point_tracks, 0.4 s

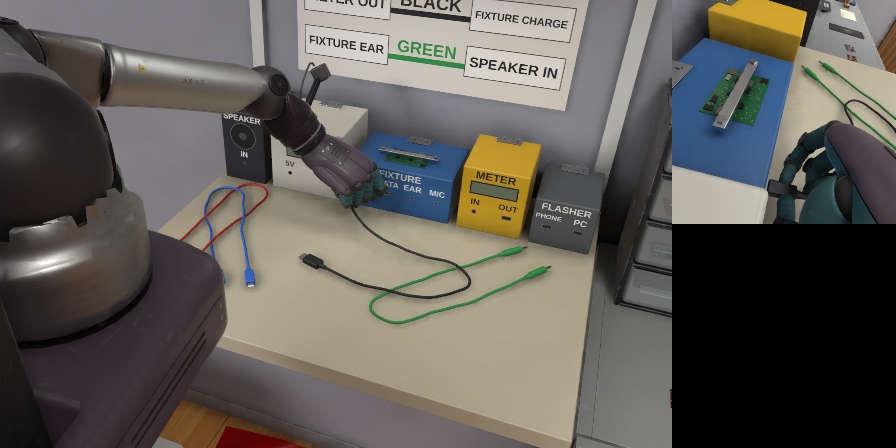R 37 -42 1064, 17 59 79, 86 31 -41, 1, tips 14 35 106, 20 58 109, 6 45 63, -10 43 56, -22 42 51. Base. Camera 579, 1 -83 -55
0: (346.7, 146.5, 0.970)
1: (352.2, 195.0, 1.069)
2: (363.8, 198.8, 1.060)
3: (0.014, 0.035, 0.106)
4: (0.020, 0.058, 0.109)
5: (0.006, 0.045, 0.063)
6: (-0.010, 0.043, 0.056)
7: (-0.022, 0.042, 0.051)
base: (0.000, 0.000, 0.000)

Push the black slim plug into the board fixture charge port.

0: (347.7, 146.2, 0.971)
1: (350.4, 194.1, 1.072)
2: (366.7, 199.6, 1.059)
3: (0.014, 0.028, 0.106)
4: (0.018, 0.065, 0.108)
5: (0.006, 0.045, 0.065)
6: (-0.010, 0.042, 0.057)
7: (-0.022, 0.041, 0.053)
